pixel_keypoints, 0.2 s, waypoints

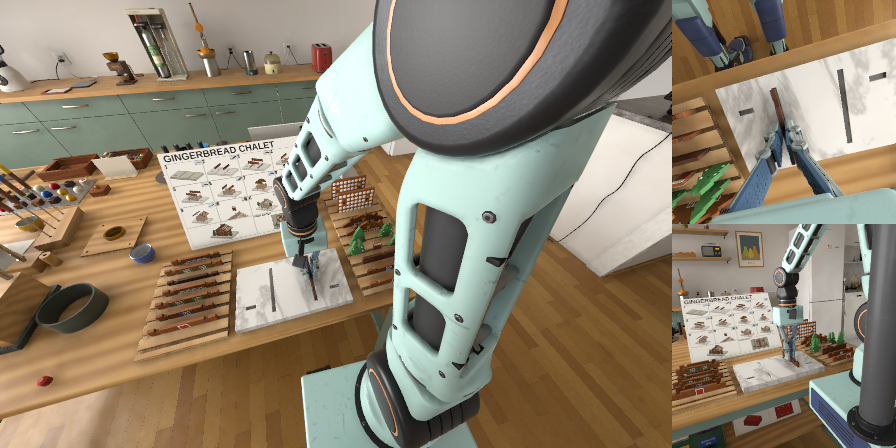R -70 132 613, 1 70 72, -96 20 -18, 7. Base. Camera 1387, 0 -70 -72

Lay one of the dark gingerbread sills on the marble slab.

R469531505477570503471573506 B500499500
